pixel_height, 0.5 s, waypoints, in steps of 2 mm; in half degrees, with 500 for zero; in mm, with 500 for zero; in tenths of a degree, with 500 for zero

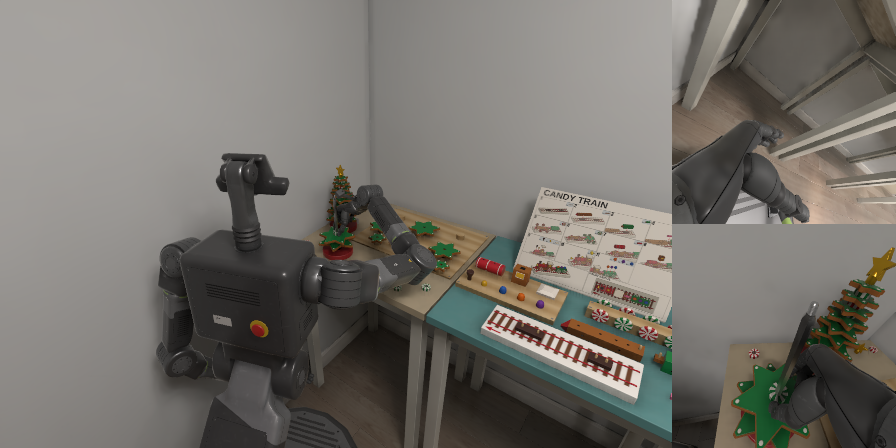R -36 719 1239, -39 91 -13, -32 0 95, 19, tips 15 21 125, 15 65 125, 7 45 65, -10 42 58, -22 41 53. L -187 1177 908, 85 22 -48, -39 -33 -86, 96, tips 15 12 123, 21 -106 124, 4 -106 125, -13 -107 122, -28 -104 102. Base. Camera 1670, -3 49 87, 100 6 0

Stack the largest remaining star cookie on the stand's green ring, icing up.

R347221488500520500530t500479500i500526500m499499508r500497504l501498505 L302384247500500500500 B500500500
